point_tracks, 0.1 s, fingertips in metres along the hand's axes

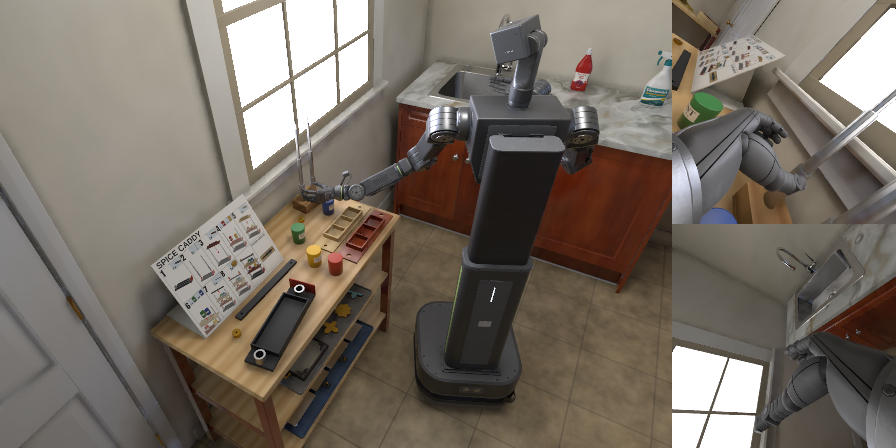R 610 -569 1759, -90 -32 29, 37 -24 90, 81, tips 13 -10 103, 18 89 104, 3 90 105, -11 90 102, -24 88 86. L -111 -153 1858, -74 -36 57, 67 -48 56, 55, tips 12 -5 105, 18 -73 106, 3 -73 105, -10 -74 102, -23 -76 91. Base. Camera 1217, -4 -76 -64
0: (522.3, 84.7, 1.724)
1: (490.1, 77.0, 1.714)
2: (491.7, 78.2, 1.804)
3 thumb: (0.013, -0.010, 0.103)
4 index: (0.018, 0.089, 0.104)
5 middle: (0.003, 0.090, 0.105)
6 ring: (-0.011, 0.090, 0.102)
7 little: (-0.024, 0.088, 0.086)
10: (329.5, 195.4, 1.790)
11: (314.6, 182.1, 1.879)
12: (301.8, 190.0, 1.837)
13 thumb: (0.012, -0.005, 0.105)
14 index: (0.018, -0.073, 0.106)
15 middle: (0.003, -0.073, 0.105)
16 ring: (-0.010, -0.074, 0.102)
17 little: (-0.023, -0.076, 0.091)
base: (0.000, 0.000, 0.000)

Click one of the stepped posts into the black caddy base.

0: (522.2, 84.7, 1.724)
1: (490.0, 77.0, 1.714)
2: (491.6, 78.2, 1.804)
10: (329.3, 195.7, 1.807)
11: (313.9, 184.1, 1.899)
12: (301.5, 192.2, 1.855)
14 index: (0.018, -0.074, 0.106)
